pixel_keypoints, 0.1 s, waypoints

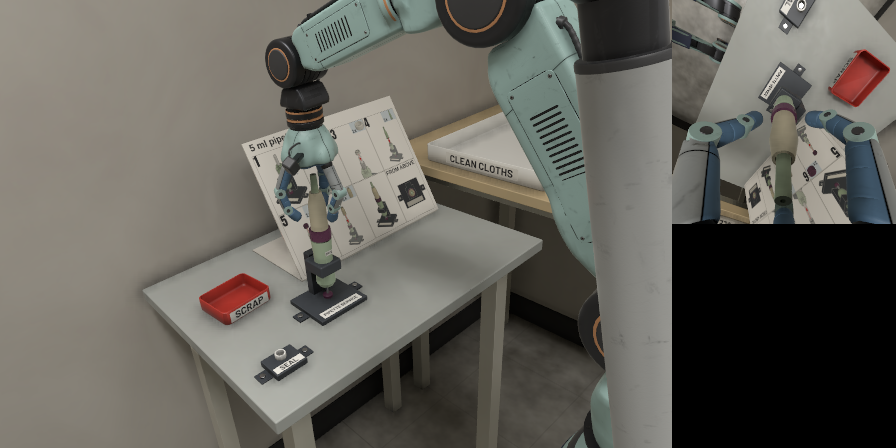R -33 -27 918, 10 88 46, -71 -26 66, 56, tips 0 -36 147, 31 18 147, -31 18 146. Base. Camera 1351, -10 -88 -46

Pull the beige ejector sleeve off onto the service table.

R472377500494483502467469498t500505500i495497500m504498500 B500500500
